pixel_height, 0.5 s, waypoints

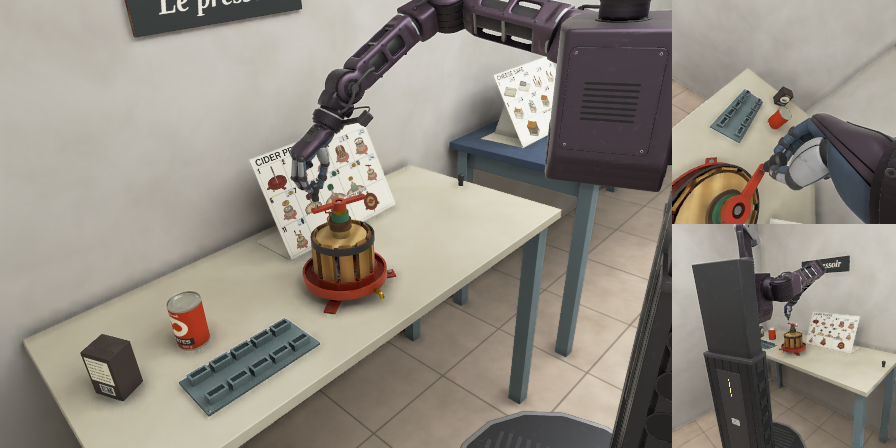R -77 415 958, 1 100 -1, -85 0 -52, 12, tips 13 27 104, 20 52 105, 5 51 105, -9 35 48, -18 35 43. Base. Camera 670, -4 47 88, 100 8 0

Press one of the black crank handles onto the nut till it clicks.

R313187247500499501488t502521491i498488496m500489496r500500500l500500500 B500500500
